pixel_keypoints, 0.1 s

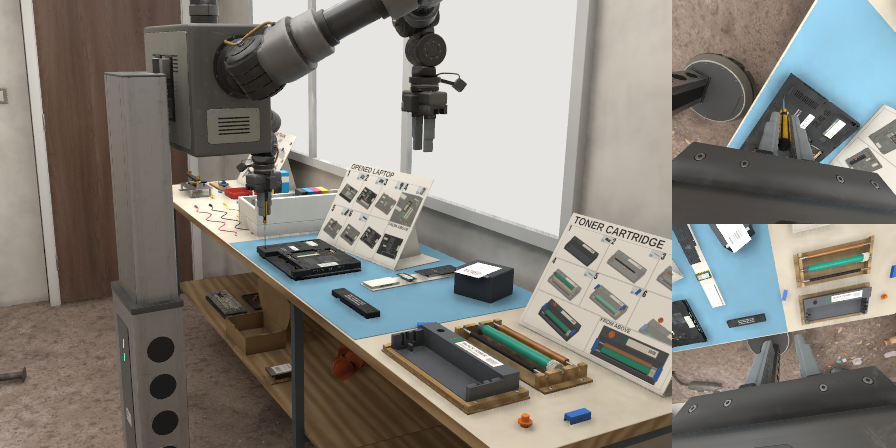R 194 -176 1617, 0 97 24, 48 21 -85, 30. L -223 -39 2252, 0 97 24, 68 -18 71, 14. Base. Camera 1457, 0 -97 -24

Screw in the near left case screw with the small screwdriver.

R587301500 L427423500429478499427481502 B500500500
